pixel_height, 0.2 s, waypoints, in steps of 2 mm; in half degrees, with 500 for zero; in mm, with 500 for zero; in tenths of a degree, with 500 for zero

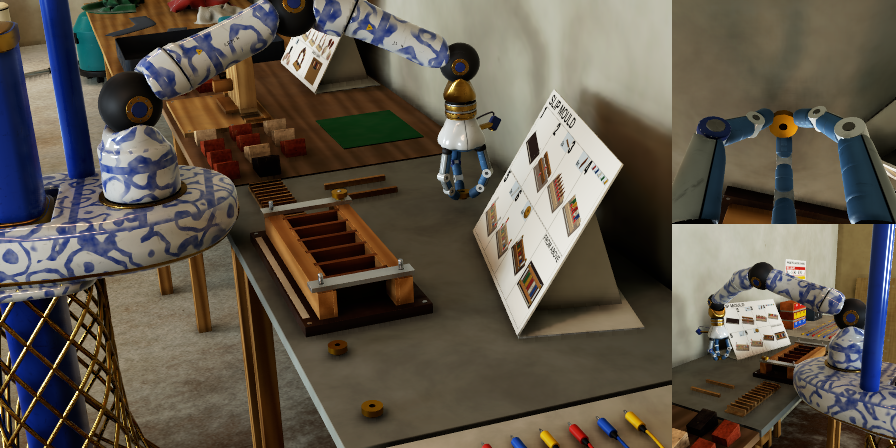R 198 731 1968, 0 100 -1, 15 -1 -99, 23, tips 0 -20 146, 17 10 145, -16 10 146. Base. Camera 1638, -2 37 93, 100 7 0

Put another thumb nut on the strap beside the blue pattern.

R462189454500500500485t500511495i489492494m511493494 B496490500
